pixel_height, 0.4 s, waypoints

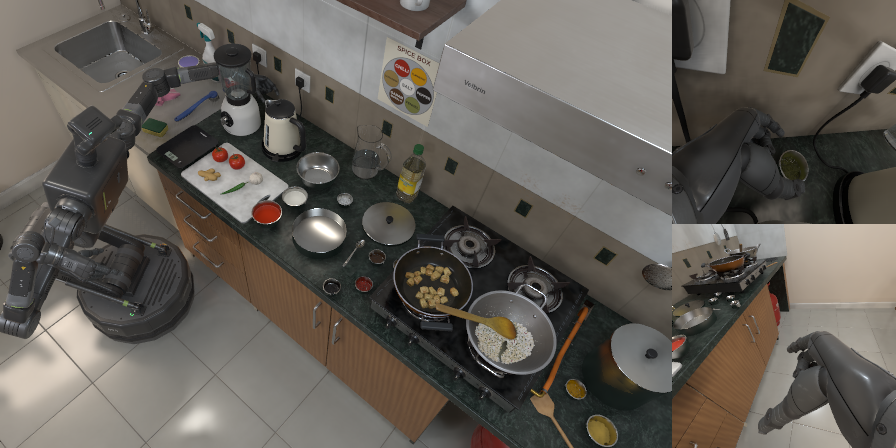R -640 1308 796, 49 71 51, 72 0 -69, 72, tips 15 -12 123, 15 105 124, 6 44 75, -10 40 66, -22 39 60. L -225 1406 1753, 58 55 -60, -66 -12 -74, 47, tips 15 -4 124, 15 -89 126, 6 -43 74, -10 -40 66, -21 -39 60. Base. Camera 1499, 4 80 60, 100 -5 0

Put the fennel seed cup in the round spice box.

R109261191500500500501t500500500i500500501m500500500r500501501l500500500 L275108042508524497501t500500500i500500500m500500500r500500500l501500500 B500500500
